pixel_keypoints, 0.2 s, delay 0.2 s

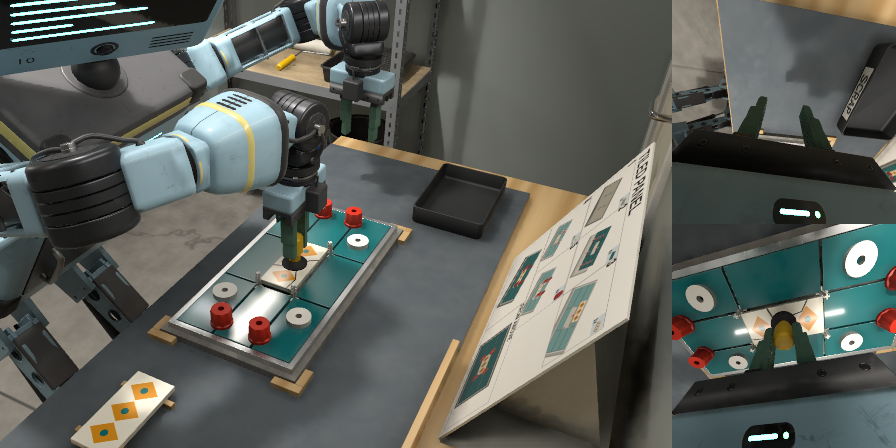R -63 32 1005, -4 83 56, 42 -49 76, 24. L 45 -178 1253, -3 83 56, 86 30 -41, 47. Base. Camera 666, 4 -83 -55

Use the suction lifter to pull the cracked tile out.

R459400483456510493462501475 L525270500
